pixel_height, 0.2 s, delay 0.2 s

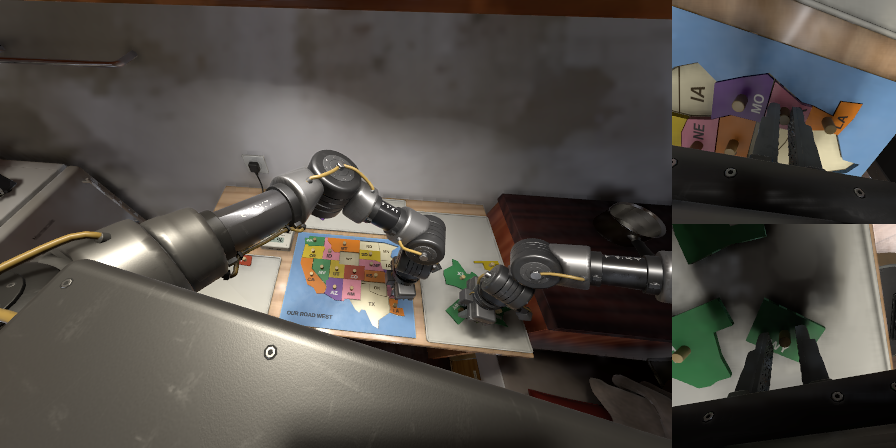R 379 697 160, 0 100 0, -29 0 -96, 24. L 183 694 220, 0 100 -1, -3 -1 -100, 10. Base. Camera 730, 0 83 56, 100 0 0

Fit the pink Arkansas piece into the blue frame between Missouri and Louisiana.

R461308029500500500500 L394288032500500500490 B500500500
